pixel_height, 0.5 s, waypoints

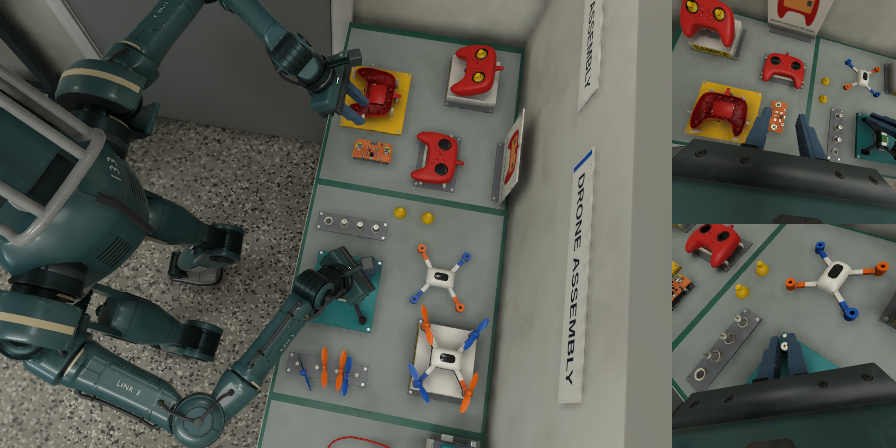R 67 1212 304, 57 72 40, 58 -1 -82, 11. L 41 1060 595, 61 78 -12, -19 0 -98, 35. Base. Camera 1253, -1 95 31, 100 1 0

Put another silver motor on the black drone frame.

R371265040500500500514 L359110192 B500500500
